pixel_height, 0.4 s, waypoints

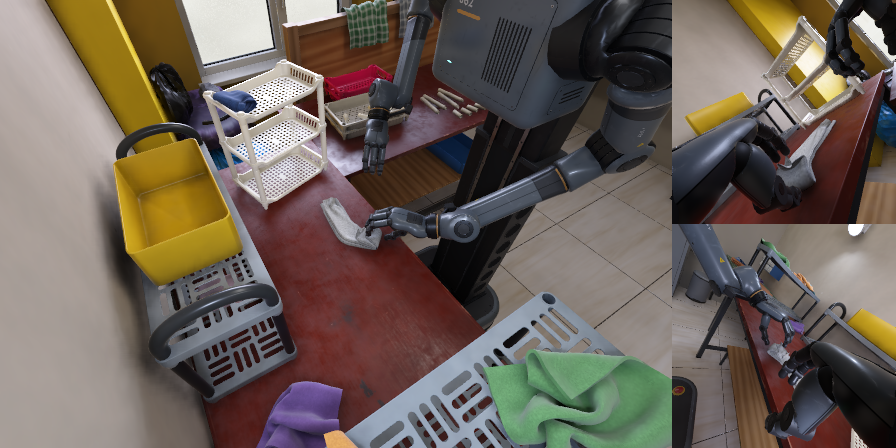R 111 656 815, -5 97 -25, -21 -25 -94, 52, tips 17 13 124, 27 81 125, 6 81 125, -16 81 121. L 102 702 589, -59 79 14, 77 61 -19, 46, tips 17 -16 124, 26 -78 125, 6 -79 125, -15 -78 121. Base. Camera 743, -2 75 66, 100 3 0

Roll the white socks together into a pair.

R377165087500500500501t500500500i500500500m500500499r500500500 L378231033500500500501t500501499i500500500m500501499r500500500 B500500500
